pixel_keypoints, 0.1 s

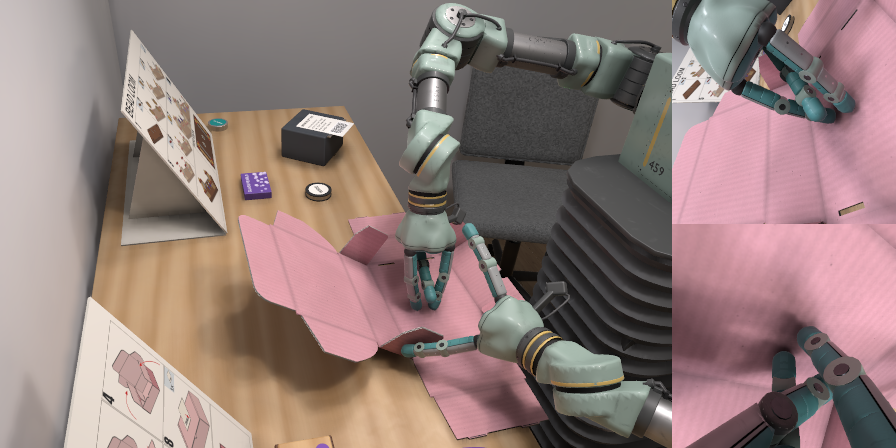R 143 116 985, 1 94 35, 26 33 -91, 28, tips 0 34 130, 13 12 155, -12 7 155. L 179 104 892, -50 -36 79, 75 27 60, 142, tips 0 108 128, 95 -55 129, -98 -55 127. Base. Camera 675, 4 -82 -57

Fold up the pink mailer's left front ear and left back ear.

R588514508579602513592624508t500500500i502499500m492503502 L665650523646611520579562531t500501499i500500500m503501502 B500500500
